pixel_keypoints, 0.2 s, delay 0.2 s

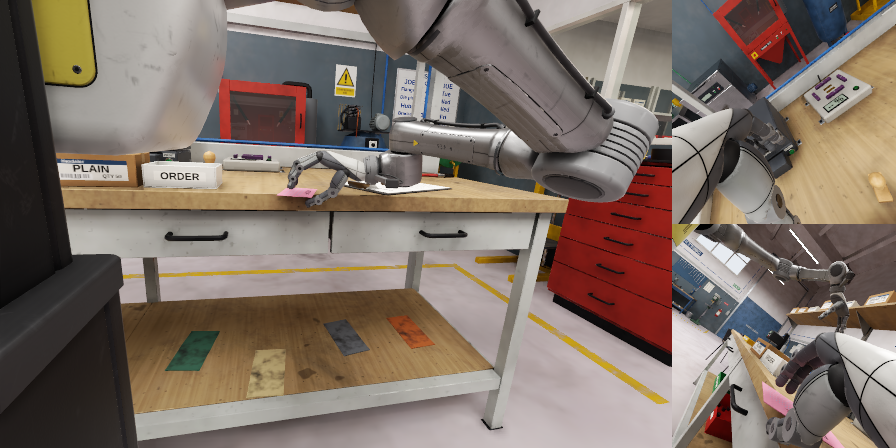R -75 -70 692, -75 64 19, -66 -73 -16, 38, tips 14 24 134, 25 78 135, 7 78 135, -11 79 131. L -431 -397 766, -6 97 25, 22 25 -94, 104, tips 9 10 133, 25 -112 135, 6 -113 135, -11 -113 131. Camera 967, 6 -97 -25

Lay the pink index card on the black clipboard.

R506397500472462499459441502t501506500i500491500m500491500r500491500 L321176500317249500332266500
